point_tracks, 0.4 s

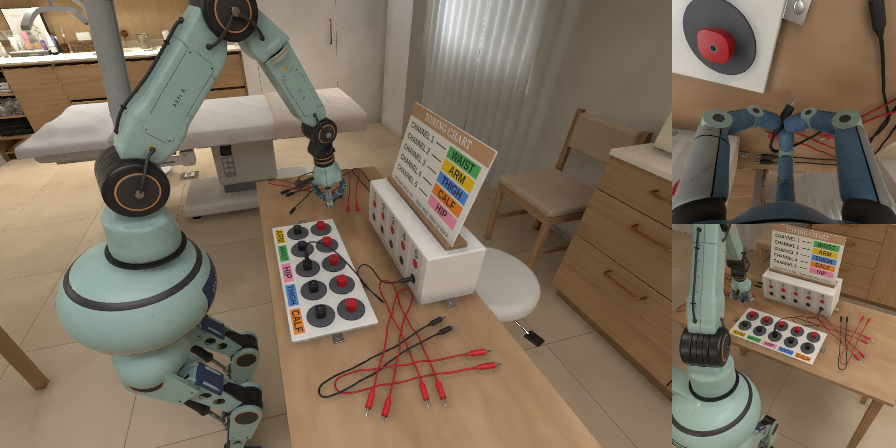R -15 -68 1076, 12 73 68, -4 -68 73, 7, tips 0 -13 132, 8 5 130, -9 8 132. Base. Camera 612, -2 -82 -57
0: (324.9, 169.5, 0.994)
1: (330.3, 204.0, 1.066)
2: (330.0, 198.7, 1.085)
3: (0.000, -0.013, 0.132)
4: (0.008, 0.005, 0.130)
5: (-0.009, 0.008, 0.132)
base: (0.000, 0.000, 0.000)

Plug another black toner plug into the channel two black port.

0: (328.0, 174.8, 0.970)
1: (338.2, 206.1, 1.050)
2: (340.6, 201.4, 1.061)
3: (0.000, -0.004, 0.127)
4: (0.001, 0.001, 0.125)
5: (0.001, 0.000, 0.125)
